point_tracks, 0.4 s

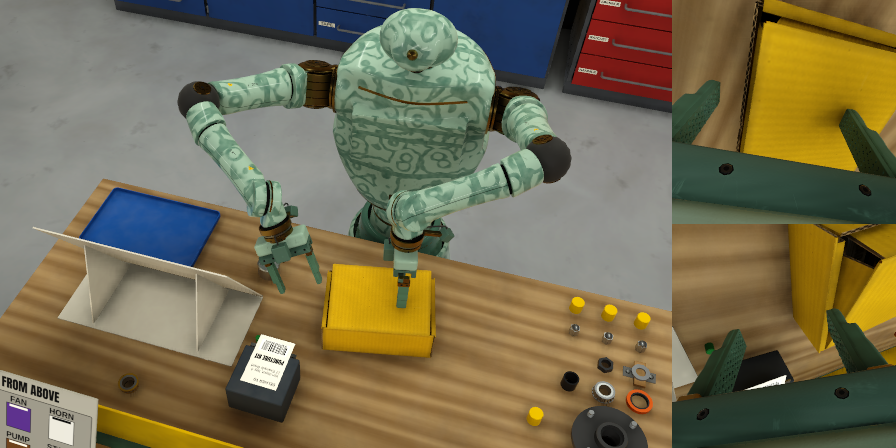R -79 127 1568, 33 86 39, 94 -27 -21, 75. L 143 126 1572, -2 73 68, -7 68 -73, 110. Base. Camera 1359, 1 -67 -75
0: (278.4, 234.2, 1.522)
1: (278.4, 286.7, 1.578)
2: (319.0, 275.7, 1.558)
10: (405.3, 241.5, 1.490)
11: (400.6, 303.5, 1.525)
12: (400.9, 259.3, 1.619)
base: (0.000, 0.000, 0.000)

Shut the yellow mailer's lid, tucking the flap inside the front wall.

0: (259.3, 222.1, 1.499)
1: (259.6, 275.8, 1.556)
2: (300.7, 264.6, 1.536)
10: (404.4, 246.4, 1.508)
11: (399.7, 306.9, 1.546)
12: (400.1, 262.2, 1.638)
